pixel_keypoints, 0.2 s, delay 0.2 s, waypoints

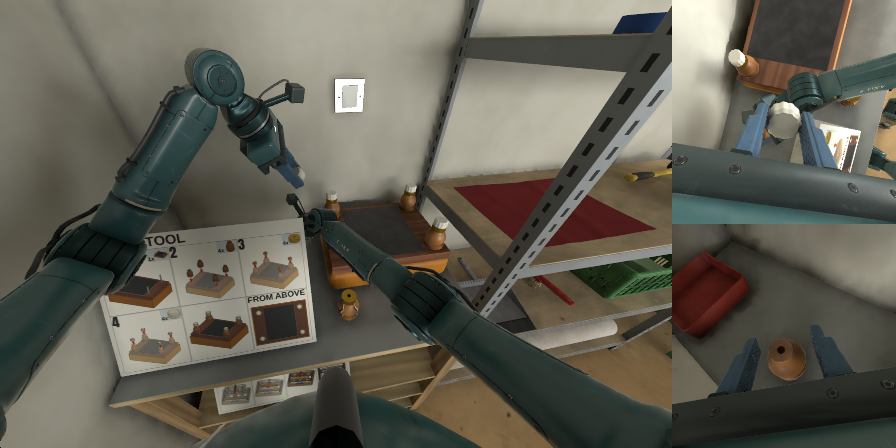R -174 38 702, -67 22 71, 53 -53 66, 56. L -84 -103 472, 38 46 80, 21 80 -56, 35. Base. Head 0 39. Camera 563, 0 -78 -63

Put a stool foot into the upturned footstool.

R463516513434535515451515513 L423357502461436508459416494 B500500500 E501500
